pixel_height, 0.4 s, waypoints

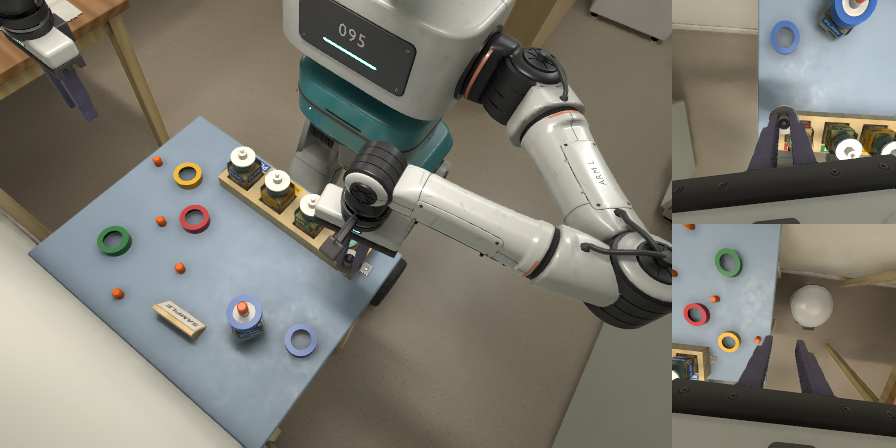R -410 621 546, 0 100 0, -79 0 61, 36. L 82 670 285, -1 100 0, -91 0 41, 16. Base. Camera 800, 8 88 46, 100 -9 0

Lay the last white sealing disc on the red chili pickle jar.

R080105179 L351225136500500500492 B500500500
